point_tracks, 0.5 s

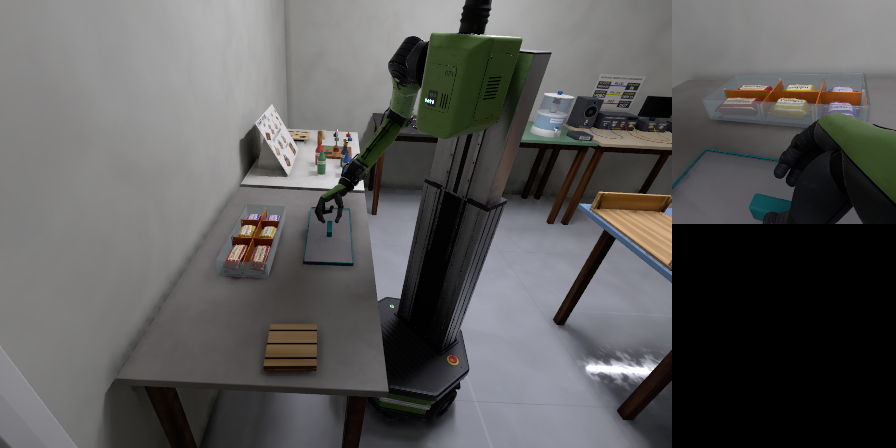R -22 -16 1202, 0 99 -15, -100 0 -3, 34, tips 15 22 124, 23 71 125, 7 71 125, -10 40 66. Base. Camera 1433, 5 -85 -53
0: (329.1, 186.9, 1.220)
1: (336.3, 218.6, 1.203)
2: (321.7, 218.5, 1.202)
3: (0.015, 0.022, 0.124)
4: (0.023, 0.071, 0.125)
5: (0.007, 0.071, 0.125)
6: (-0.010, 0.040, 0.066)
base: (0.000, 0.000, 0.000)

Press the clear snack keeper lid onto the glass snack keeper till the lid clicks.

0: (329.2, 189.5, 1.227)
1: (335.8, 221.2, 1.210)
2: (321.2, 220.8, 1.209)
6: (-0.010, 0.041, 0.066)
